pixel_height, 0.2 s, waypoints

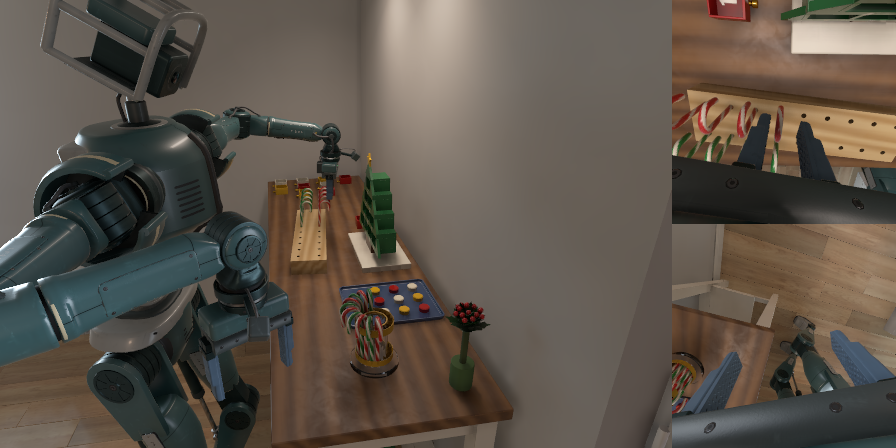R -129 438 483, 0 100 0, -80 0 -60, 96. L -34 508 1420, -5 100 1, -7 1 -100, 29. Base. Camera 679, -1 40 92, 100 3 0

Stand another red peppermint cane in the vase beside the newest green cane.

R253371240500500500500 L329197155499500499500 B500500500
